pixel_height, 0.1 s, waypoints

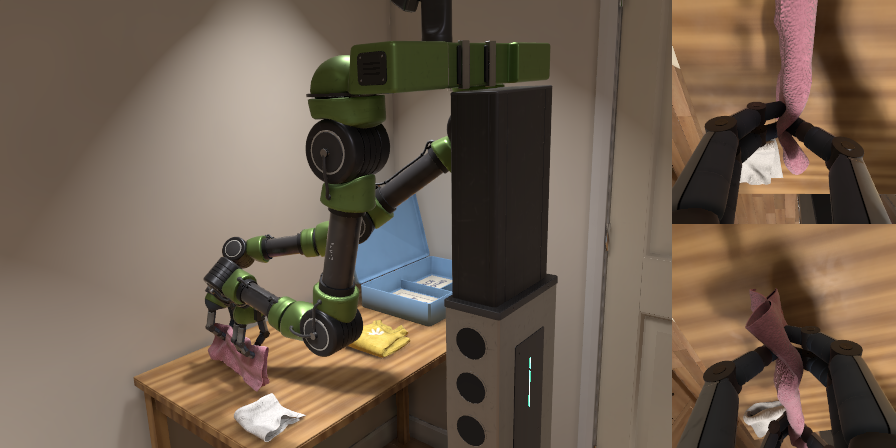R -342 675 1520, 1 100 1, 77 -2 63, 0, tips 0 -5 141, 12 6 144, -12 6 144. L -254 674 1414, -6 100 4, 77 2 64, 0, tips 0 5 142, 12 -7 144, -12 -5 144. Base. Camera 782, -1 24 97, 100 5 0

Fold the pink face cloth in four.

R224323143500500500500t500522486i500481490m500481490 L249338143t500477485i500520489m500518490 B500500500
